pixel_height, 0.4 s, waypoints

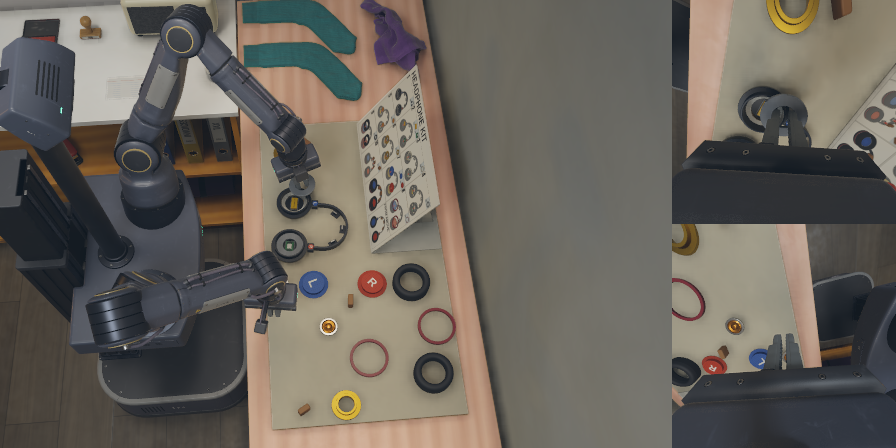R -126 1562 557, 0 100 0, -100 0 6, 5. L -74 1624 926, 11 99 -1, 92 -10 38, 11. Base. Camera 1706, 1 90 45, 100 -1 0

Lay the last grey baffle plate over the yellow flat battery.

R273310143500500500502 L293193070499500498503 B500500500
